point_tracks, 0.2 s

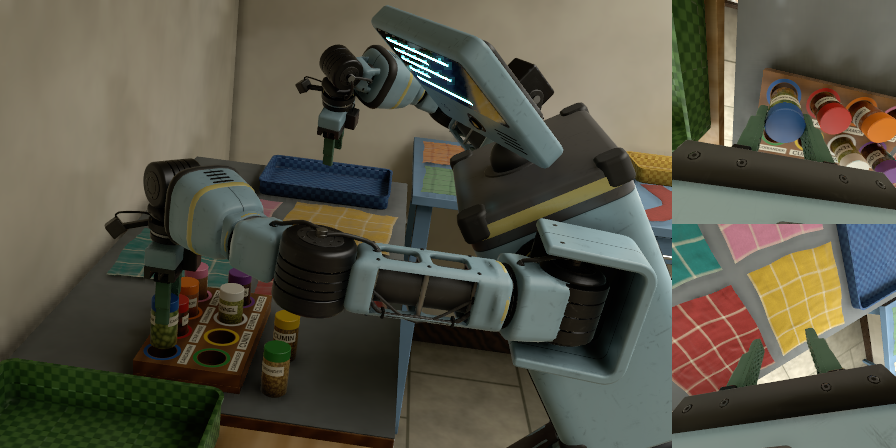R -7 -156 1799, -9 75 66, 30 -61 73, 54. L -264 135 1306, -12 93 35, 11 -33 94, 41. Base. Camera 720, 11 -93 -35
0: (336.5, 103.5, 1.720)
1: (326.3, 160.0, 1.772)
2: (336.8, 141.0, 1.826)
10: (170.1, 238.1, 1.265)
11: (172.1, 300.8, 1.335)
12: (160.5, 317.7, 1.277)
base: (0.000, 0.000, 0.000)

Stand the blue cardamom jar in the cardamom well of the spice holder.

0: (336.5, 103.5, 1.720)
1: (326.3, 160.0, 1.772)
2: (336.9, 141.0, 1.826)
10: (169.8, 240.1, 1.265)
11: (171.3, 303.3, 1.333)
12: (160.6, 318.9, 1.280)
